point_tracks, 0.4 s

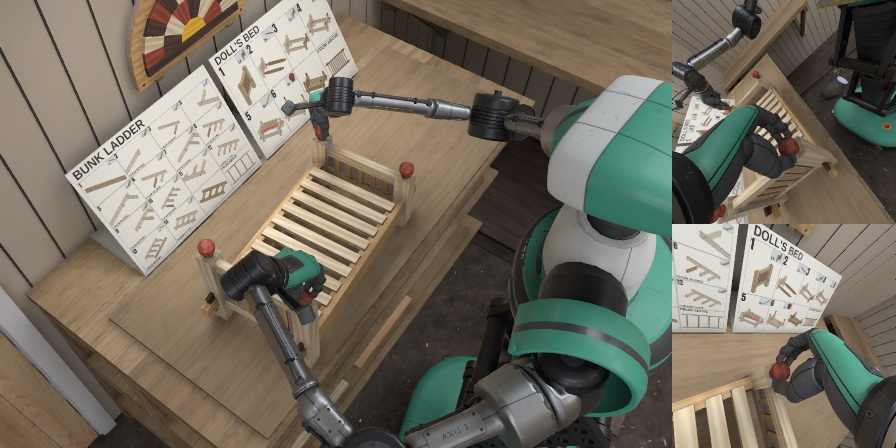R -34 -218 1508, -1 58 82, -25 -79 56, 25, tips 14 26 124, 24 65 125, 6 66 125, -10 43 56, -22 42 51. L -58 131 1182, -2 57 82, -64 62 -45, 24, tips 15 -26 124, 24 -65 126, 5 -65 125, -10 -43 56, -22 -42 51. Base. Camera 1320, 0 -58 -82
0: (319.6, 89.1, 1.410)
1: (322.5, 135.0, 1.496)
2: (317.9, 121.1, 1.521)
3: (0.014, 0.026, 0.124)
4: (0.024, 0.065, 0.125)
5: (0.006, 0.066, 0.125)
6: (-0.010, 0.043, 0.056)
7: (-0.022, 0.042, 0.051)
10: (301.0, 261.0, 1.084)
11: (294.4, 304.3, 1.172)
12: (310.6, 287.8, 1.192)
13: (0.015, -0.026, 0.124)
14: (0.024, -0.065, 0.126)
15: (0.005, -0.065, 0.125)
16: (-0.010, -0.043, 0.056)
17: (-0.022, -0.042, 0.051)
base: (0.000, 0.000, 0.000)

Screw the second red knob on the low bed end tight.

0: (318.6, 89.7, 1.413)
1: (320.5, 133.1, 1.502)
2: (319.6, 123.7, 1.519)
3: (0.019, 0.054, 0.114)
4: (0.022, 0.053, 0.121)
5: (0.006, 0.054, 0.120)
10: (301.3, 260.9, 1.086)
11: (297.4, 300.8, 1.179)
12: (310.1, 291.6, 1.190)
13: (0.018, -0.054, 0.114)
14: (0.021, -0.050, 0.121)
15: (0.005, -0.053, 0.120)
16: (-0.011, -0.044, 0.055)
